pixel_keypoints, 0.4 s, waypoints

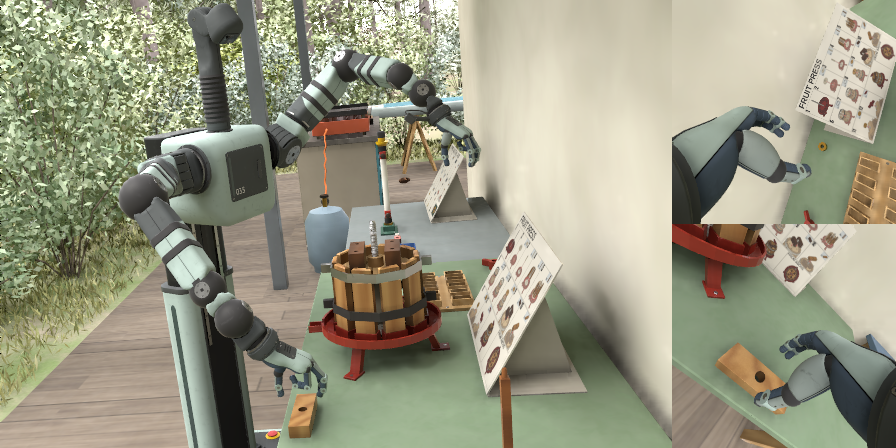R -68 318 1320, 11 91 40, 99 -8 -9, 63, tips 13 1 105, 20 77 106, 6 77 106, -8 34 55. L 313 -157 1750, 10 96 25, -83 -6 55, 54, tips 13 -6 104, 20 -73 106, 5 -72 106, -8 -34 55. Base. Camera 686, -10 -97 -24

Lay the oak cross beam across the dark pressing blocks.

R456687503446766504485762503t500502500i500499500m500499500r500500500 L619336500606406502636406499t500500500i500500500m500500500r500500500 B500500500
